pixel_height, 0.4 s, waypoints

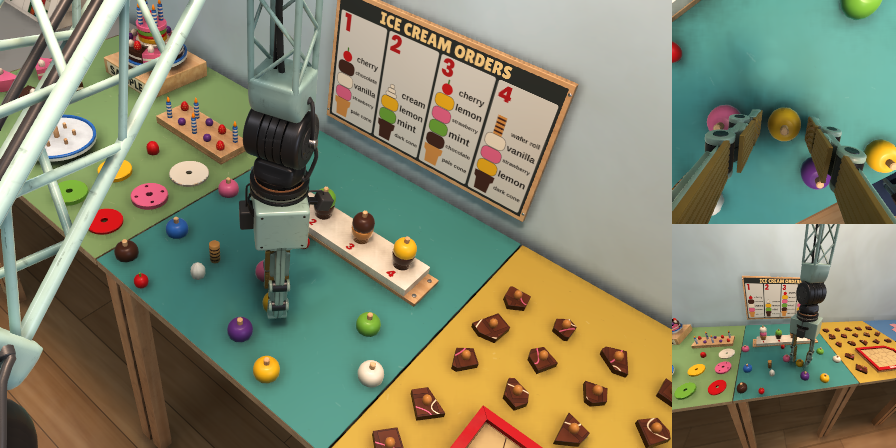R -32 845 734, 0 100 0, 17 0 -99, 59. Camera 883, 6 67 74, 100 -9 0

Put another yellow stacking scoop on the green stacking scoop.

R274294028501500500500
